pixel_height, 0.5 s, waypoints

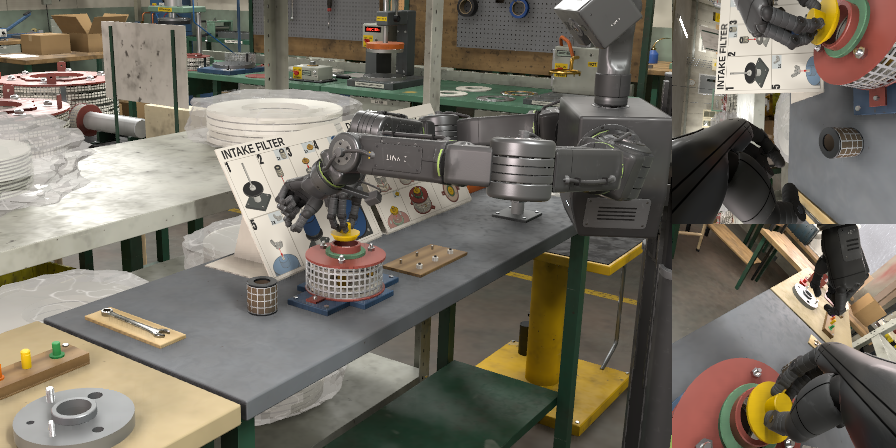R 23 472 1614, 0 100 0, -61 0 -79, 14, tips 13 25 104, 19 51 105, 4 53 105, -9 36 47, -18 35 43. L -83 432 1451, -55 82 -18, 32 0 -95, 11, tips 15 -23 90, 15 -56 92, 6 -37 62, -8 -34 56, -18 -33 50. Base. Camera 614, 0 28 96, 100 -1 0

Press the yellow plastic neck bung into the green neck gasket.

R346234123500500500486t501517495i499493497m500490496r500500500l500500500 L287228182500500500501t500500500i499499500m500500500r500500499l500500500 B500500500
